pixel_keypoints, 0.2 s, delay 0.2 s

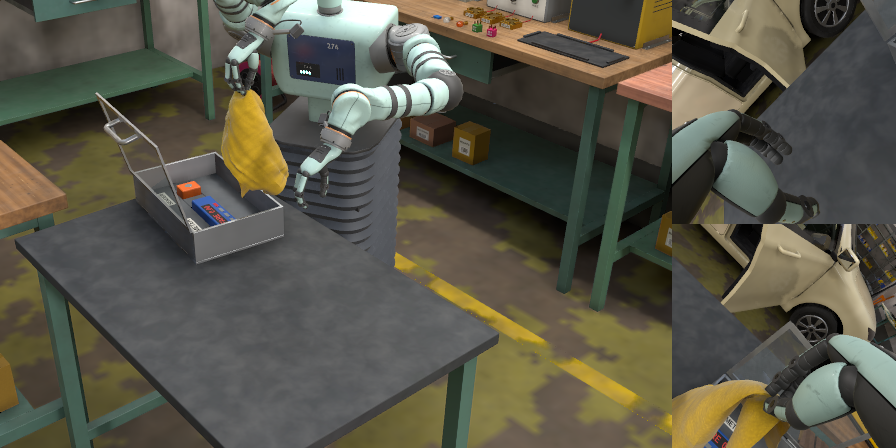R -196 -287 1836, -1 86 51, -80 30 -52, 0, tips 13 33 104, 19 44 105, 3 44 104. L -48 -55 1782, -1 87 50, 70 -35 62, 46, tips 13 -10 105, 18 -69 105, 3 -69 106. Base. Camera 1865, 1 -87 -50

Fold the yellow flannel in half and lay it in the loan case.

R408218494414300494406303494t501509497i499493497m500498499 L476379500488450501463468499t500500500i500499500m500500500 B500500500
